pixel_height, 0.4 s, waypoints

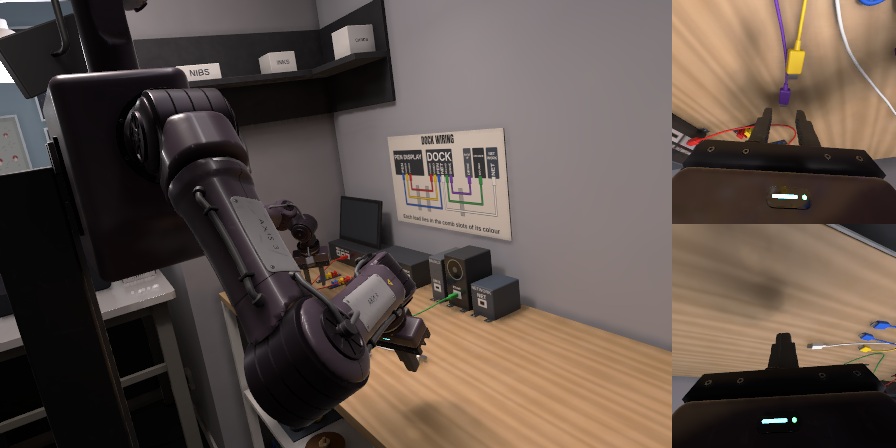R 73 465 787, 27 90 34, -78 0 62, 0. L -140 493 1402, 1 95 32, -100 0 1, 34. Base. Camera 554, -3 22 98, 99 15 0

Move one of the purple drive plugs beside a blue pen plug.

R411363089500500500500 L318294016501502500500 B500500500
